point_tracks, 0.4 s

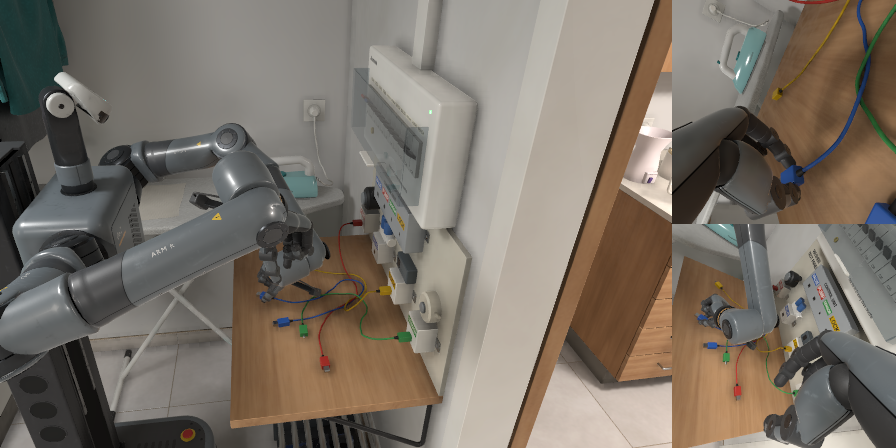R -88 75 825, 1 90 44, 45 -40 80, 18, tips 17 22 123, 26 70 125, 6 44 75, -13 40 67. L -176 176 1238, -46 71 53, -3 59 -81, 5, tips 16 -30 124, 25 -61 124, 6 -44 68, -13 -41 60. Base. Camera 815, 3 -87 -50
0: (278.8, 202.7, 0.772)
1: (277.4, 272.8, 0.810)
2: (289.4, 262.1, 0.840)
3: (0.017, 0.022, 0.123)
4: (0.026, 0.070, 0.125)
5: (0.006, 0.044, 0.075)
6: (-0.013, 0.040, 0.067)
10: (285.0, 260.4, 1.175)
11: (265.4, 295.5, 1.228)
12: (266.8, 288.6, 1.249)
13: (0.016, -0.030, 0.124)
14: (0.025, -0.061, 0.124)
15: (0.006, -0.044, 0.068)
16: (-0.013, -0.041, 0.060)
base: (0.000, 0.000, 0.000)

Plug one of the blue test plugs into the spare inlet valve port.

0: (278.9, 202.7, 0.772)
1: (277.4, 272.8, 0.810)
2: (289.4, 262.1, 0.841)
3: (0.016, 0.023, 0.123)
4: (0.025, 0.070, 0.125)
5: (0.006, 0.044, 0.074)
10: (283.9, 260.6, 1.168)
11: (266.4, 291.3, 1.238)
12: (269.7, 286.2, 1.253)
13: (0.017, -0.036, 0.122)
14: (0.025, -0.055, 0.123)
15: (0.006, -0.044, 0.067)
